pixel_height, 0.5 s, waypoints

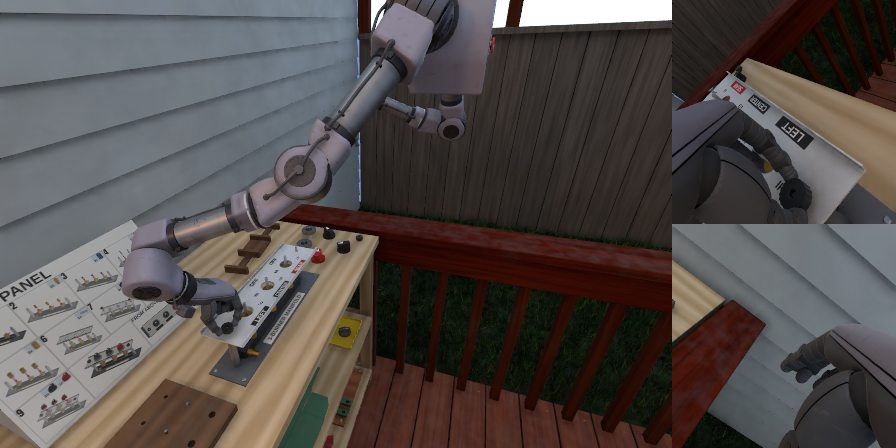R 10 400 1365, 0 100 0, -93 0 36, 96, tips 15 -12 123, 26 105 124, 5 106 125, -16 106 122, -40 102 103. L -265 555 555, 0 100 0, -62 0 -79, 11, tips 15 -29 124, 22 -64 125, 5 -45 63, -12 -43 56, -28 -40 51. Base. Camera 686, -2 49 87, 100 4 0

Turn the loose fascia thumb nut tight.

R342142286t500500500 L225324130500471500504t500503500i500496500m500500500r500500500l500500500 B500500500
